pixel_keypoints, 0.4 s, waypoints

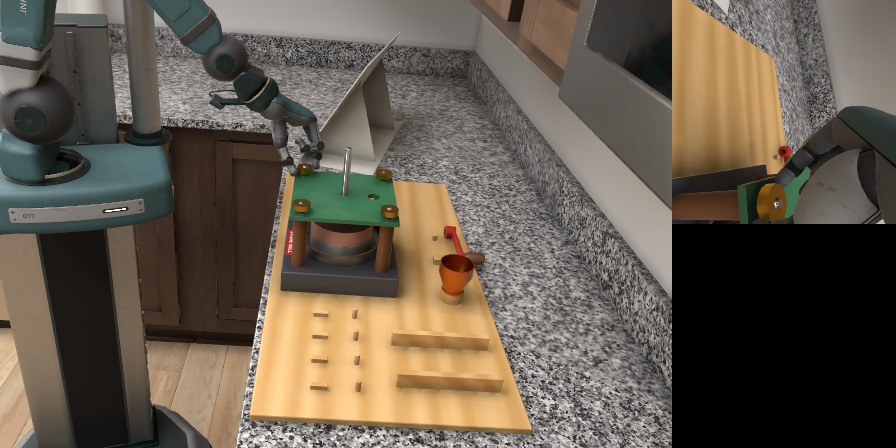R -58 -108 1150, 22 96 18, 79 -28 55, 19, tips 15 23 124, 15 71 125, 6 43 74. Base. Camera 1556, 8 -87 -49

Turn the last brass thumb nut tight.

R453314500463413505472409495t502525493i503477494m500500497 B500500500
